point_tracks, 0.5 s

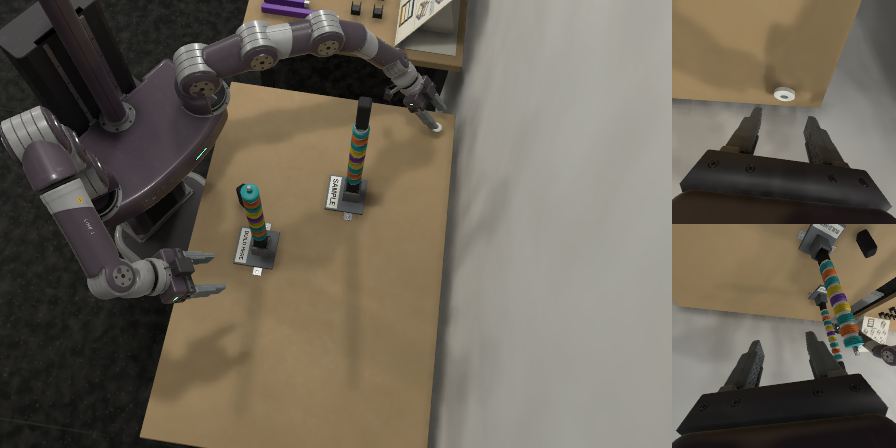R -253 101 1229, 62 2 78, -39 -86 33, 60. L 297 -318 1778, 61 55 57, 41 -84 36, 60. Base. Camera 1568, 4 -38 -93
0: (161.0, 275.3, 1.135)
1: (217.2, 289.9, 1.216)
2: (204.5, 255.4, 1.242)
10: (413.9, 87.7, 1.710)
11: (440.4, 104.9, 1.793)
12: (430.9, 125.8, 1.764)
base: (0.000, 0.000, 0.000)

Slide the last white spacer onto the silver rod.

0: (161.0, 275.5, 1.135)
1: (217.2, 290.1, 1.216)
2: (204.5, 255.5, 1.242)
10: (415.4, 96.1, 1.734)
11: (441.5, 112.7, 1.817)
12: (432.1, 133.4, 1.788)
